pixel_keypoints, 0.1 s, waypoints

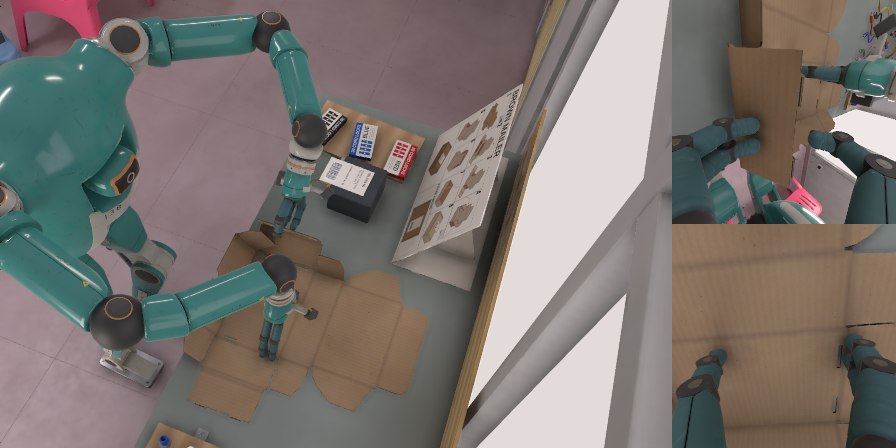R -119 219 1442, -4 54 84, -36 78 -51, 126, tips 0 -74 146, 12 74 147, -12 74 147. L -116 19 1451, -26 91 32, -22 27 -94, 47, tips 0 32 130, 12 -32 131, -12 -31 131. Base. Camera 1358, 6 -53 -84

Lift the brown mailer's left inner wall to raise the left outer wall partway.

R442615512456612509431690514t500499500i500497501m500486504 L455461476437543483446528479t500500500i500502500m500501500 B500500499
